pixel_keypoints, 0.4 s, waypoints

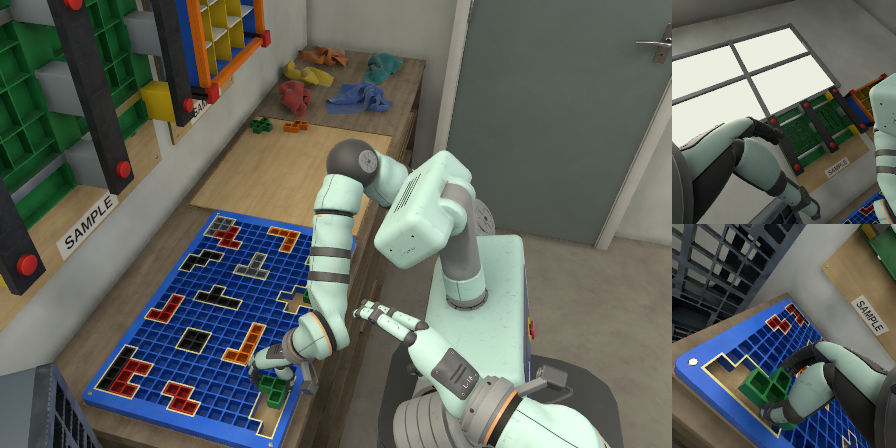R -119 300 994, -1 76 65, -96 -19 20, 45, tips 12 10 104, 18 67 105, 4 68 106. L 61 129 589, -51 2 86, 58 75 33, 81, tips 13 10 103, 18 -89 104, 3 -90 105. Base. Camera 954, 2 -76 -65

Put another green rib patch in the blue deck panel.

R432677501448741502424730499t501518497i499489499m500494499 L632701502577714502529623502 B499500500
